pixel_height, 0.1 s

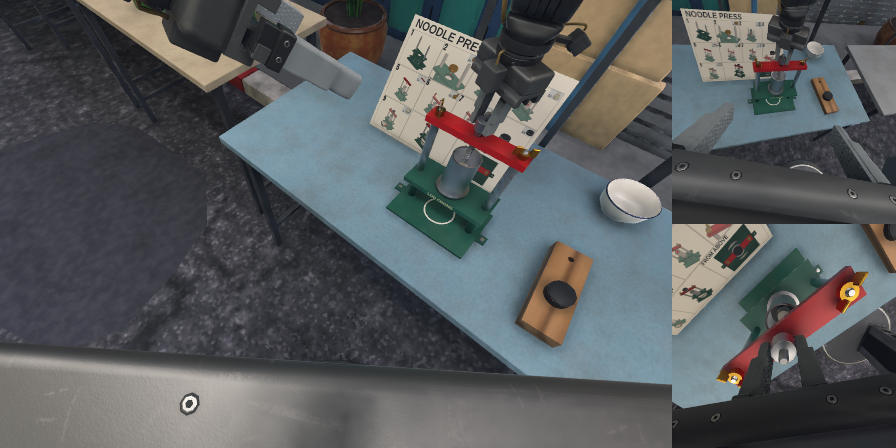R 263 376 441, 0 100 0, 36 0 -93, 27. L -20 157 285, 69 64 34, 45 -2 -89, 110. Base. Camera 669, 0 85 52, 100 0 0

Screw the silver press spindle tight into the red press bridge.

R484122292500567499473 L314045512500500500500 B500500500
